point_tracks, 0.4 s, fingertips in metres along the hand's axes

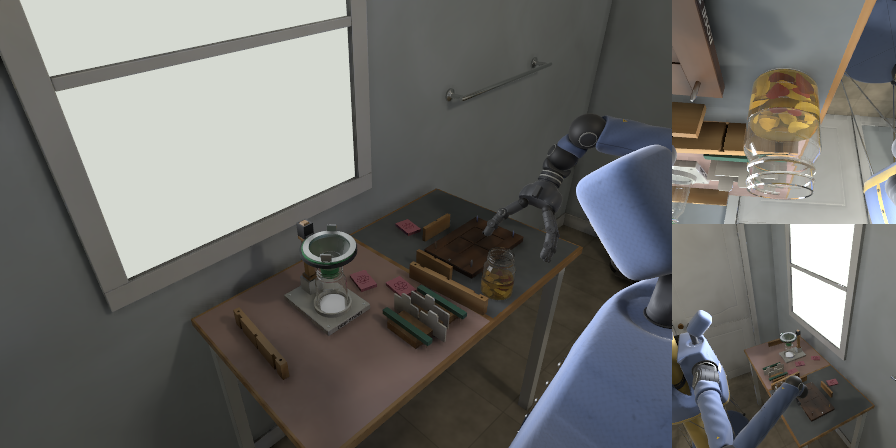R 496 47 1277, -47 88 0, 67 36 -66, 150, tips 0 -87 176, 15 85 178, -15 85 178. Base. Camera 880, -7 -85 -53
0: (537.1, 201.5, 1.278)
1: (488.9, 228.8, 1.333)
2: (546.3, 252.4, 1.221)
3 thumb: (0.000, -0.087, 0.176)
4 index: (0.015, 0.085, 0.178)
5 middle: (-0.015, 0.085, 0.178)
base: (0.000, 0.000, 0.000)

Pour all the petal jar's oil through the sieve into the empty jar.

0: (538.0, 203.2, 1.281)
1: (489.8, 230.1, 1.338)
2: (546.3, 254.0, 1.224)
3 thumb: (0.000, -0.086, 0.176)
